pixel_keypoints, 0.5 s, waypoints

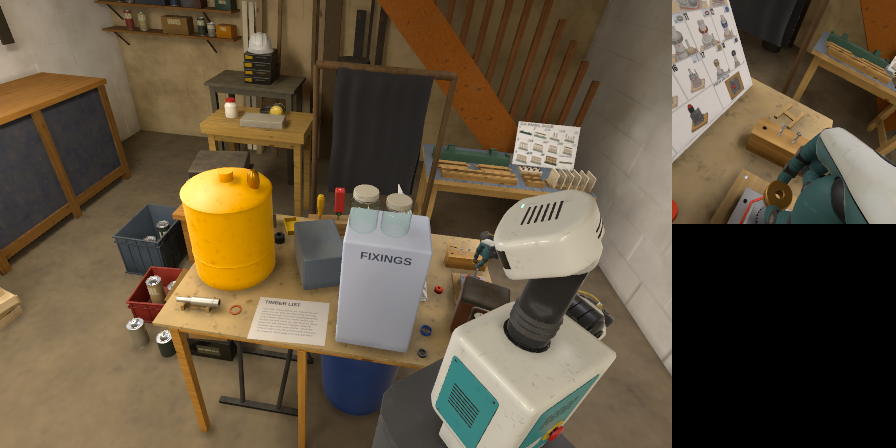R 536 144 1413, -31 76 57, 11 -57 82, 12, tips 15 28 124, 15 65 125, 6 45 63, -10 43 56, -22 42 50. Base. Camera 1038, 5 -82 -57

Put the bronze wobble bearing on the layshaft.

R659525501643561505642557498t501514496i502486496m500499500r500500500l500500500 B500500500
